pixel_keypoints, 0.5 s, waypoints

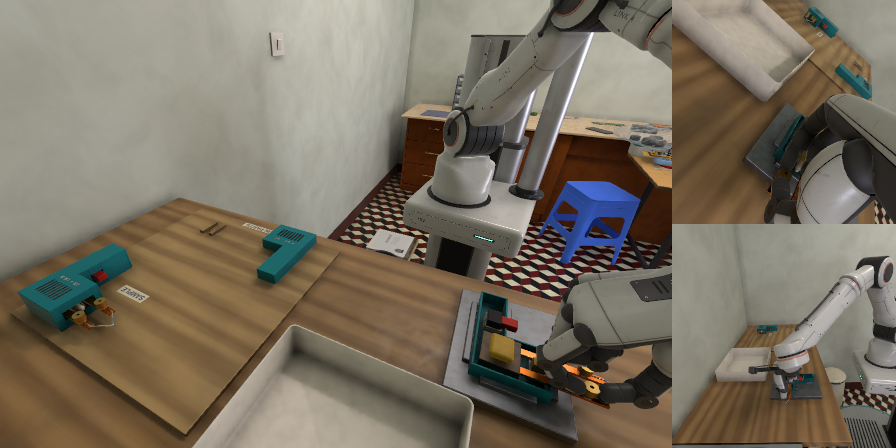R 318 214 404, -1 86 51, -95 -17 27, 3, tips 25 48 155, 26 82 157, 9 63 98, -14 59 88, -31 57 79. Base. Camera 433, 0 -86 -51

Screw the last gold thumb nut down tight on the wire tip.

R791651500759754498734743502t486501500i512499500m500500499r500500499l501500500 B500500500
